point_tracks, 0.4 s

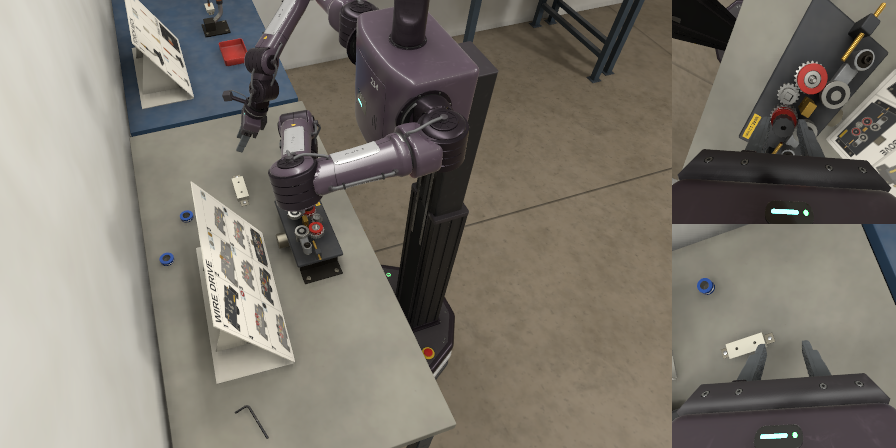R -292 -253 1634, -44 60 67, -9 -77 63, 51. L -79 -56 1489, 0 63 78, -70 55 -45, 38. Base. Camera 1224, 0 -63 -77
0: (252.7, 111.6, 1.554)
1: (239.5, 148.4, 1.612)
2: (240.1, 132.9, 1.656)
10: (304.9, 173.1, 1.396)
11: (299.1, 208.8, 1.476)
12: (314.3, 197.6, 1.502)
base: (0.000, 0.000, 0.000)

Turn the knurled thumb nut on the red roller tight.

0: (252.8, 111.7, 1.554)
1: (239.5, 148.4, 1.612)
2: (240.1, 133.0, 1.657)
10: (304.9, 173.0, 1.396)
11: (304.2, 205.0, 1.485)
12: (309.4, 201.0, 1.494)
